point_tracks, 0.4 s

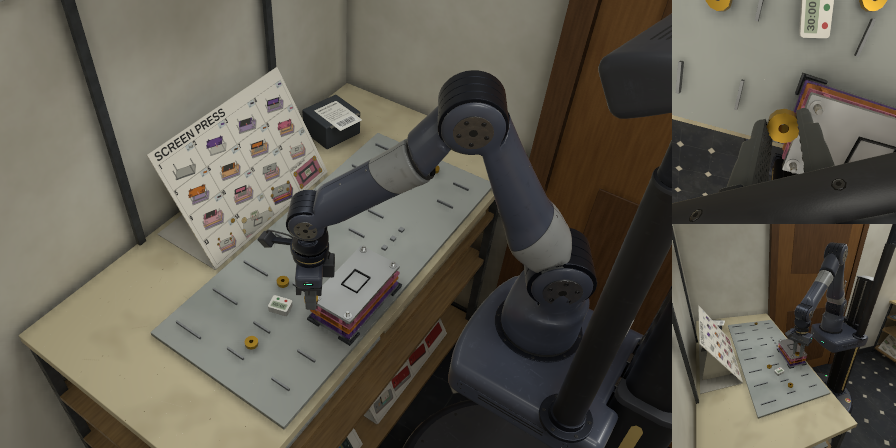R -48 142 1309, 0 70 71, 3 -71 70, 25. Base. Camera 1153, -1 -71 -71
0: (309.0, 254.7, 1.224)
1: (309.8, 305.1, 1.294)
2: (311.2, 286.8, 1.325)
base: (0.000, 0.000, 0.000)

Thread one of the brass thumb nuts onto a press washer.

0: (317.2, 255.5, 1.221)
1: (322.6, 303.1, 1.296)
2: (313.5, 290.1, 1.318)
